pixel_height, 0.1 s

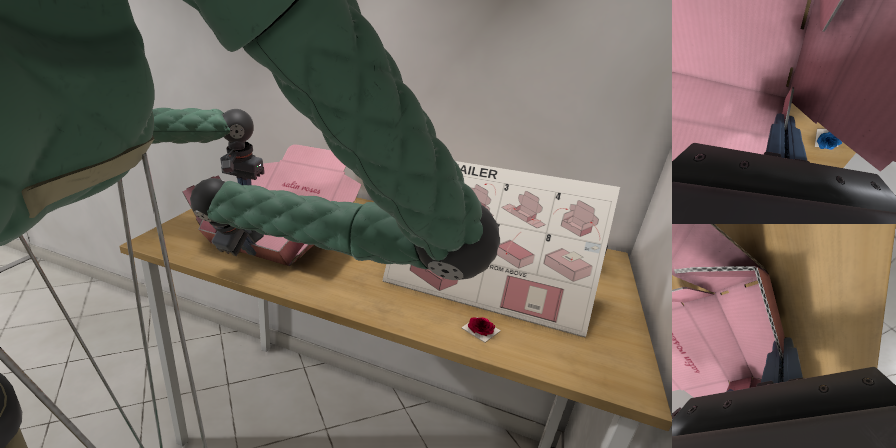R -188 526 924, 24 82 51, -36 57 -74, 3. L -240 487 1154, 5 99 10, -90 0 43, 2. Base. Camera 562, 1 44 90, 100 -3 0

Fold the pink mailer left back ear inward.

R251249033499500500497 L244197074510500495498 B500500500
